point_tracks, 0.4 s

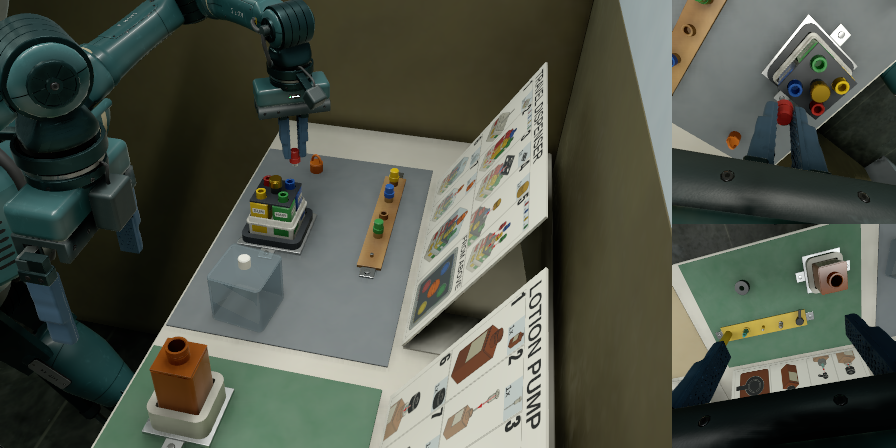R -213 52 619, -1 78 62, 23 -60 76, 110. L -67 -121 1111, 0 78 62, -97 15 -19, 14. Base. Camera 743, 1 -79 -62
0: (66.6, 169.3, 0.545)
1: (58.9, 333.0, 0.570)
2: (131.1, 236.0, 0.669)
10: (290.0, 80.0, 1.037)
11: (283.0, 149.4, 1.108)
12: (303.6, 146.6, 1.114)
base: (0.000, 0.000, 0.000)

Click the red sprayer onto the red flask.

0: (66.5, 168.8, 0.545)
1: (58.9, 332.6, 0.570)
2: (131.1, 235.7, 0.669)
10: (260.7, 77.4, 1.032)
11: (256.6, 146.9, 1.103)
12: (273.7, 144.8, 1.109)
